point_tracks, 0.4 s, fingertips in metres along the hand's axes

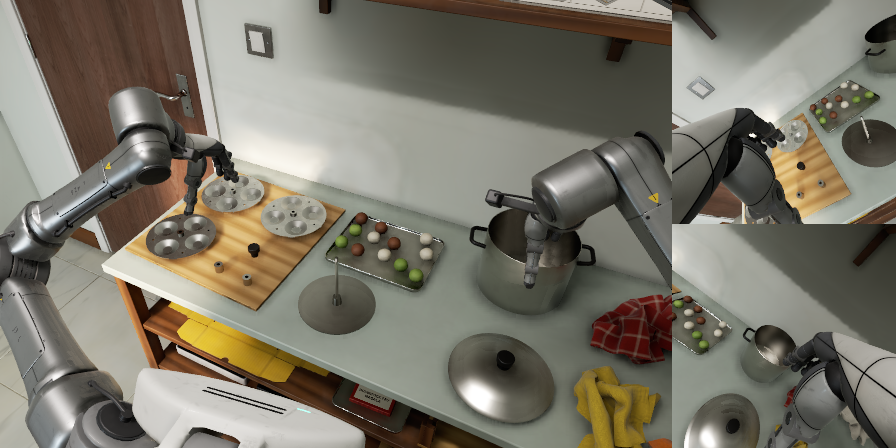R 320 49 838, 0 77 64, 44 -58 69, 104, tips 9 -10 133, 25 112 135, 7 113 135, -11 113 131. L -236 -61 980, 0 77 64, -44 58 -69, 104, tips 9 10 133, 25 -112 135, 7 -113 135, -11 -113 131. Base. Camera 1768, -1 -77 -64
0: (551.0, 193.9, 0.761)
1: (524.1, 277.8, 0.796)
2: (537.9, 230.7, 0.881)
3 thumb: (0.009, -0.010, 0.133)
4 index: (0.025, 0.112, 0.135)
5 middle: (0.007, 0.113, 0.135)
6 ring: (-0.011, 0.113, 0.131)
10: (200.4, 135.8, 0.903)
11: (190.5, 209.2, 0.937)
12: (230.1, 174.3, 1.022)
13 thumb: (0.009, 0.010, 0.133)
14 index: (0.025, -0.112, 0.135)
15 middle: (0.007, -0.113, 0.135)
16 ring: (-0.011, -0.113, 0.131)
base: (0.000, 0.000, 0.000)

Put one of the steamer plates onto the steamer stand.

0: (547.9, 192.5, 0.766)
1: (521.6, 276.2, 0.800)
2: (535.5, 229.6, 0.885)
10: (199.6, 135.8, 0.908)
11: (189.9, 208.8, 0.942)
12: (229.4, 174.3, 1.027)
base: (0.032, 0.068, 0.052)
